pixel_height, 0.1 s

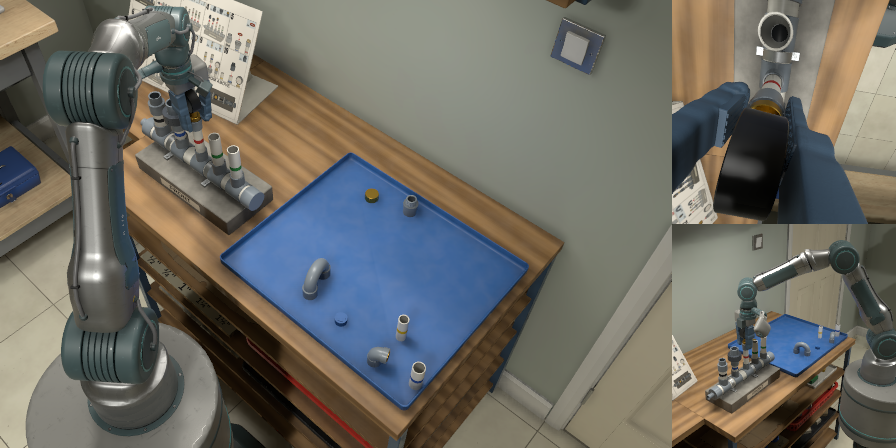R -314 992 1087, 1 100 0, -76 1 -65, 31. Base. Camera 1209, 1 78 63, 100 -1 0

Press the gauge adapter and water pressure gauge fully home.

R188123214500500501510 B500500500
